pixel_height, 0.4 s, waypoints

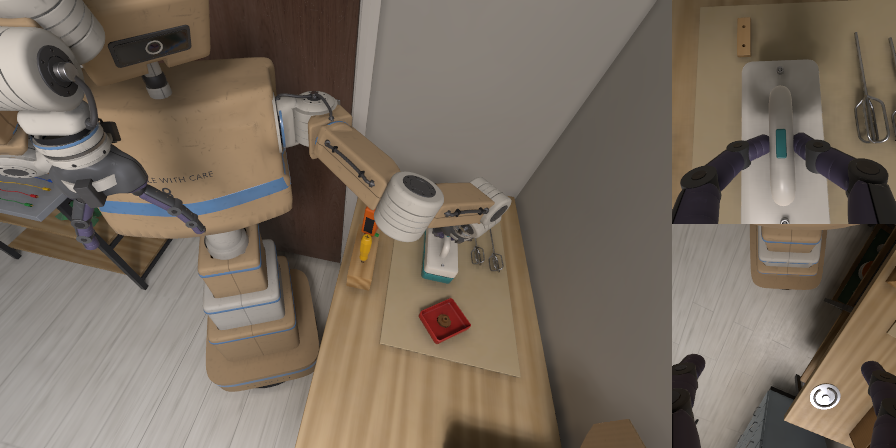R -270 367 266, 0 100 0, 98 0 21, 126, tips 0 -74 146, 0 74 147. L 348 715 525, 10 89 44, 97 0 -22, 14, tips 0 14 146, 0 -17 146. Base. Camera 838, 2 78 62, 100 -3 0

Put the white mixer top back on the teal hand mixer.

R145233471501500500500 L446236119500500500486t500486494i500521490 B500501500
